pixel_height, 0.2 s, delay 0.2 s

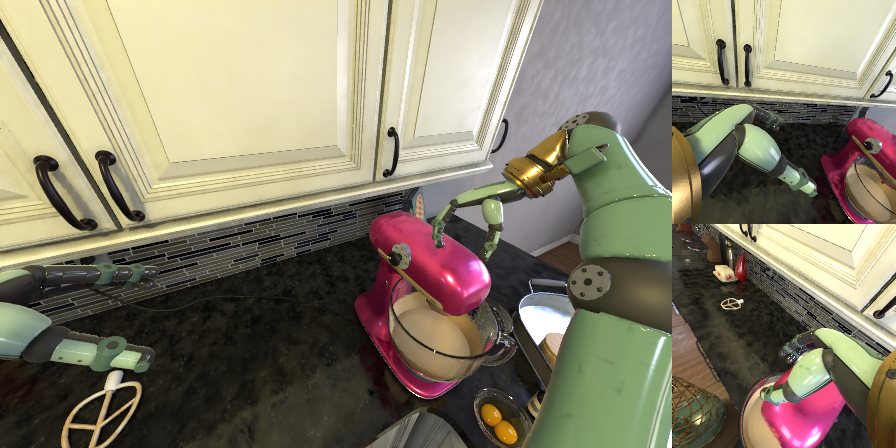R 197 215 282, -21 89 -41, -75 12 65, 50, tips 13 8 105, 18 70 106, 3 71 105. L -162 157 121, 69 58 44, 56 -5 -82, 81, tips 13 10 103, 18 -89 104, 3 -89 105. Camera 631, 0 52 85, 100 0 0

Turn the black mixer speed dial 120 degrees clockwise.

R433257394498464464501t500500500i500500500m500500500 L140308474500500500500
